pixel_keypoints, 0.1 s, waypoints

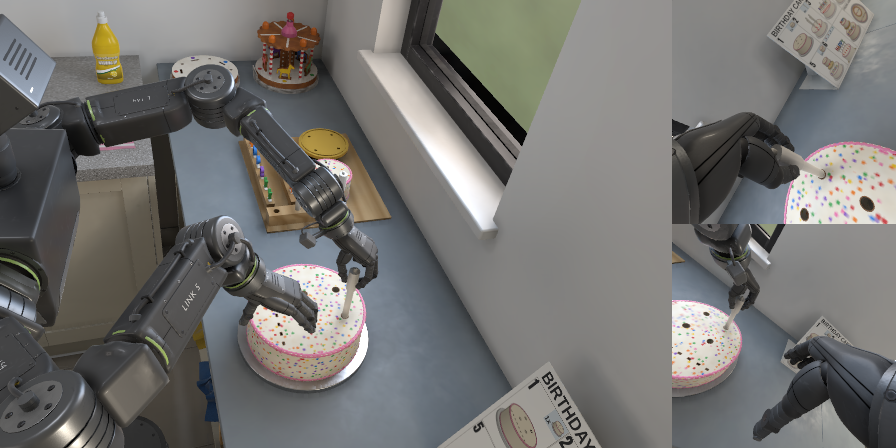R -92 146 914, -12 73 67, 98 -2 20, 81, tips 13 -10 103, 18 89 104, 3 90 105, -11 90 102, -24 88 86. L 33 107 1127, -14 74 66, -97 -25 7, 14, tips 13 -24 104, 20 -52 105, 6 -51 105, -9 -36 47, -18 -35 43. Base. Camera 1909, 12 -74 -67

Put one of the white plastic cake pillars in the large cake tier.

R445560500408642500472637500 L524523511510588510520592511t502489497i498509497m500504498r500501501l501501501 B500500500
